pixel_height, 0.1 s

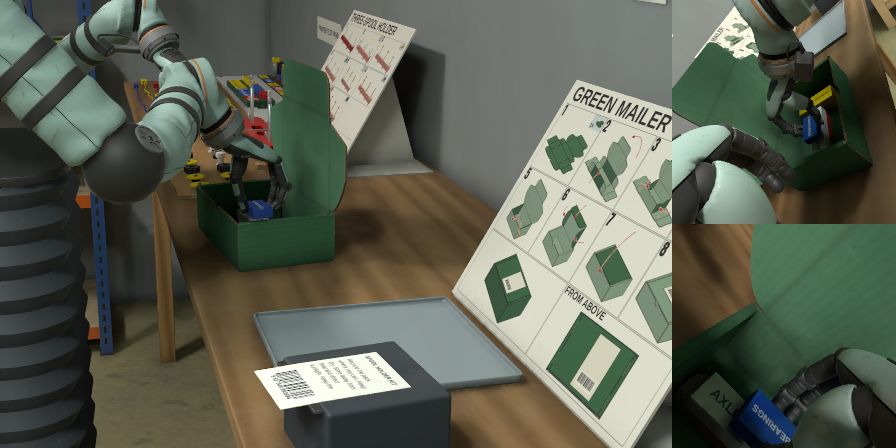R -111 394 1415, 1 100 0, 93 0 37, 25, tips 13 19 104, 18 57 106, 4 58 105. L -232 298 1552, 10 99 -4, -77 10 63, 40, tips 13 -13 104, 18 -65 105, 4 -66 106. Base. Camera 446, 0 29 96, 100 0 0

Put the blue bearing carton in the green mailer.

R257207046500500500485t501512497i500491498m500496499 L186120148500500500500t500500500i499500500m500500500
